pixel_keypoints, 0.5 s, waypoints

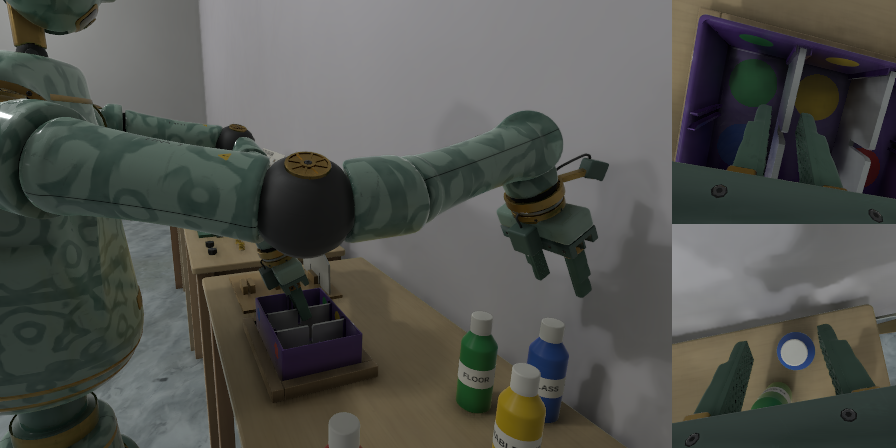R 315 76 583, 45 79 40, 39 23 -89, 56. L -66 168 813, 31 88 37, 38 24 -89, 22. Base. Camera 438, 1 -97 -26

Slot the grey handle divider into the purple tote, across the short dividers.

R700476500 L444487526468573515464563517 B500500500
